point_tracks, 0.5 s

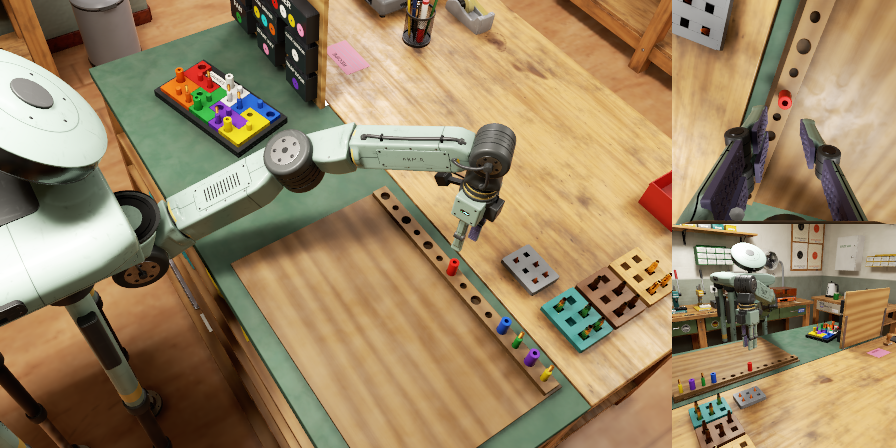R 250 24 1272, -4 59 81, -60 63 -49, 31. Base. Camera 2079, 4 -59 -81
0: (475.7, 197.2, 1.176)
1: (469.1, 227.1, 1.285)
2: (456.0, 243.7, 1.260)
base: (0.000, 0.000, 0.000)

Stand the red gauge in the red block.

0: (471.0, 210.5, 1.206)
1: (465.0, 238.6, 1.315)
2: (452.1, 255.0, 1.290)
